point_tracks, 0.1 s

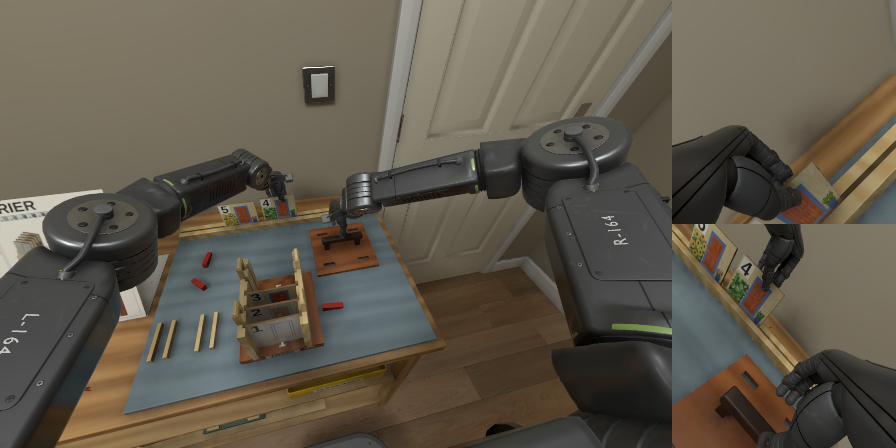R 7 9 661, 0 72 69, -36 -65 67, 36, tips 13 15 104, 18 63 105, 3 64 105, -11 64 102, -23 66 92. L -159 -79 730, 15 66 74, 6 74 -67, 0, tips 13 -32 105, 17 -45 106, 3 -44 104, -11 -40 103, -23 -41 91. Base. Head -12 44. Camera 563, 0 -72 -70
0: (338.1, 190.4, 0.577)
1: (341.6, 233.5, 0.642)
2: (334.0, 219.8, 0.679)
3: (0.013, 0.015, 0.104)
4: (0.018, 0.063, 0.105)
5: (0.003, 0.064, 0.105)
6: (-0.011, 0.064, 0.102)
7: (-0.023, 0.066, 0.092)
10: (267.7, 162.8, 0.641)
11: (281.6, 198.7, 0.723)
12: (282.1, 194.2, 0.736)
13: (0.013, -0.032, 0.105)
14: (0.017, -0.045, 0.106)
15: (0.003, -0.044, 0.104)
16: (-0.011, -0.040, 0.103)
17: (-0.023, -0.041, 0.091)
base: (0.000, 0.000, 0.000)
head: (-0.210, 0.769)

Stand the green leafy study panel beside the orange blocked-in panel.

7: (-0.023, 0.065, 0.092)
10: (264.7, 151.0, 0.611)
11: (279.6, 189.9, 0.694)
12: (280.2, 185.4, 0.707)
13: (0.014, -0.047, 0.099)
14: (0.017, -0.035, 0.102)
15: (0.003, -0.043, 0.103)
16: (-0.010, -0.037, 0.101)
17: (-0.023, -0.040, 0.092)
